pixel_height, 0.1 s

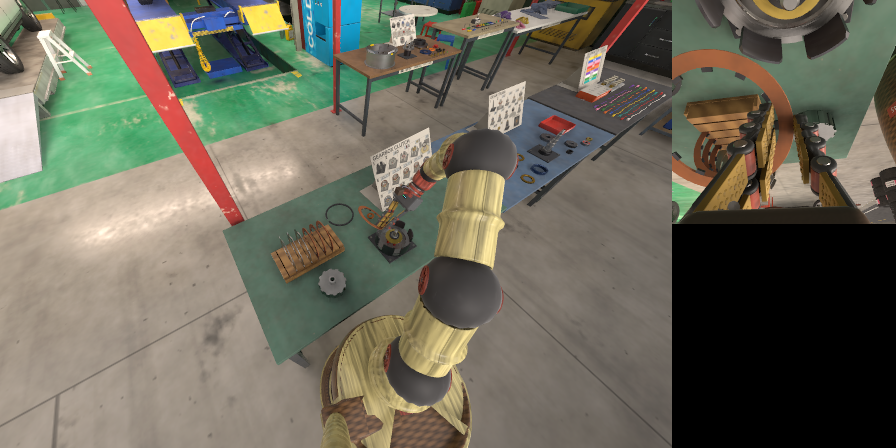R 198 757 542, -52 80 -29, 46 -2 -89, 18. Base. Camera 931, 0 81 59, 100 0 0

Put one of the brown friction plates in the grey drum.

R391225168521481486482 B500500500
